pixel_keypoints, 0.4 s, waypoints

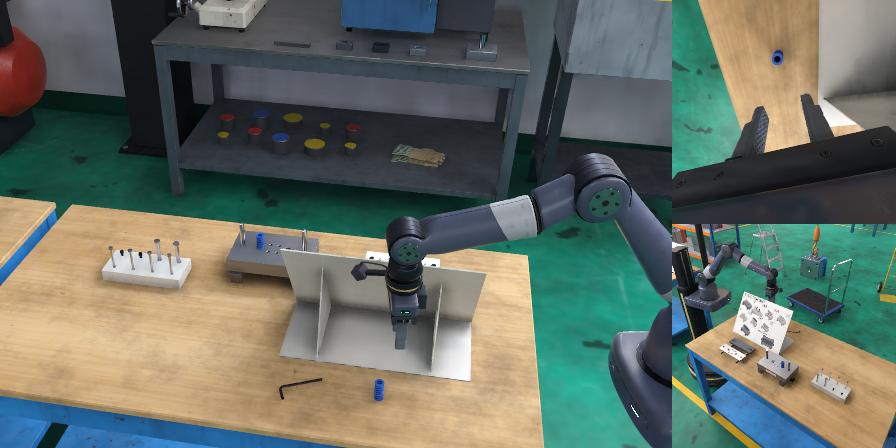R 124 216 1422, -1 83 56, -2 -56 83, 40. Base. Camera 1969, 2 -83 -56

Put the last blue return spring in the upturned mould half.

R550631526548715526545683525 B500500500
